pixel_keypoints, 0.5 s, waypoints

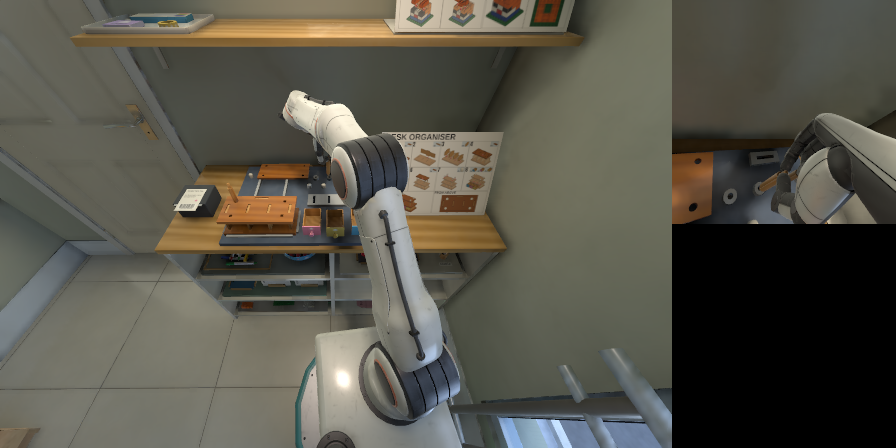R -28 -259 918, 2 62 78, 63 -62 47, 0, tips 24 53 154, 26 77 156, 9 61 97, -14 57 87, -30 57 78. Base. Camera 655, 0 -64 -77

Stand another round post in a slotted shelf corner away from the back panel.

R468359404471406413474403414t503515492i503485491m500501494r499502494l499502495 B500500500
